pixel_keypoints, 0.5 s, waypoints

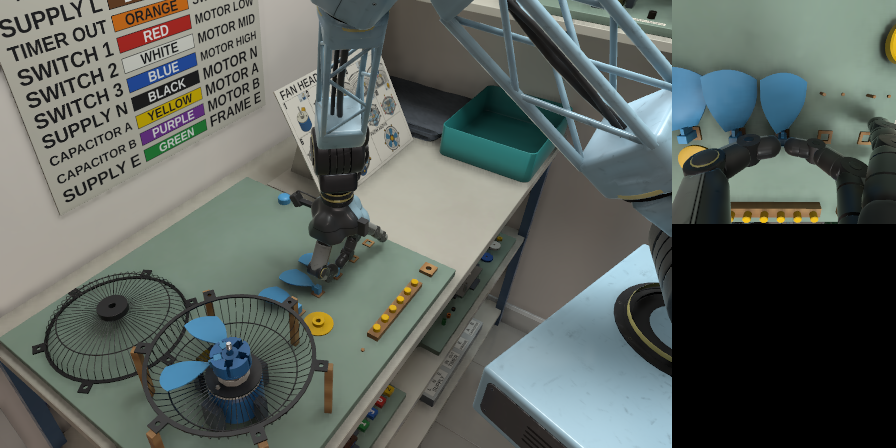R 2 89 1051, 0 77 64, 58 -52 62, 4, tips 0 -16 158, 30 112 167, 0 11 160, -30 123 158. Base. Camera 763, 2 -78 -63

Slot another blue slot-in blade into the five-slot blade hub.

R500485488498558491502551488t500505498i500502498m500493496r500502497 B500500500
